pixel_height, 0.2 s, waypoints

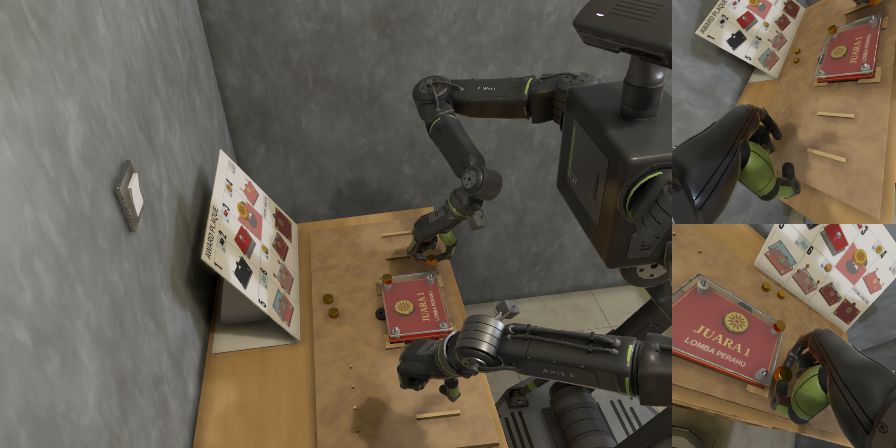R 109 921 1068, -1 100 -1, -100 -1 8, 9, tips 18 30 106, 18 63 108, 7 45 63, -10 42 57, -22 42 51. L 61 863 679, 0 100 1, 73 1 -69, 21, tips 17 -21 107, 17 -72 108, 6 -44 74, -10 -40 67, -22 -39 60. Base. Camera 992, -7 59 80, 99 11 0

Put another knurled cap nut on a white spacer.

R431268060500503500491t500506498i501494498m500500500r500501499l501499500 L430386130500500500501t501500500m500500500r500500500l500500500 B500500500
